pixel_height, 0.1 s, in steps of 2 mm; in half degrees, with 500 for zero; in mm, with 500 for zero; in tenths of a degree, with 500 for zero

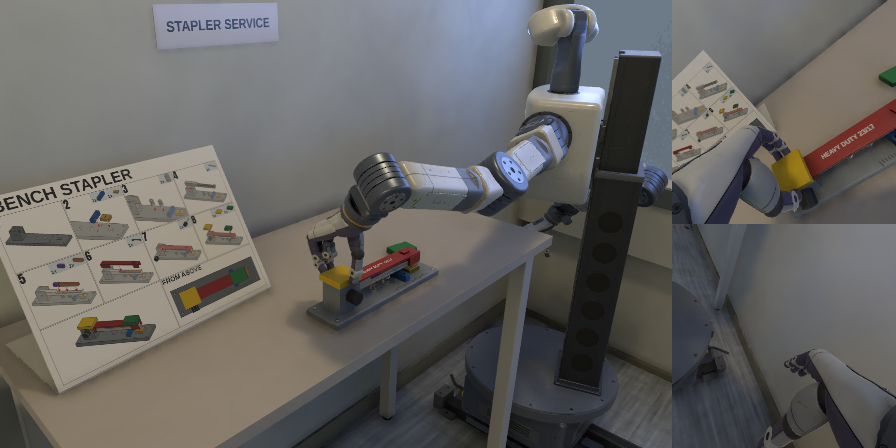R 710 878 1861, 0 100 0, -98 0 17, 96, tips 15 -12 123, 21 106 124, 4 106 125, -13 107 122, -28 104 102. L 6 456 888, 1 100 2, 72 1 -70, 47, tips 15 -15 124, 24 -76 126, 7 -77 125, -10 -43 56, -22 -42 51. Base. Camera 1339, 0 38 93, 100 0 0

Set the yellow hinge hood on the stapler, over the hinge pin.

R529252231 L338271441500500500485t502485498i499508499m500507498r500500500l500500500 B500500500
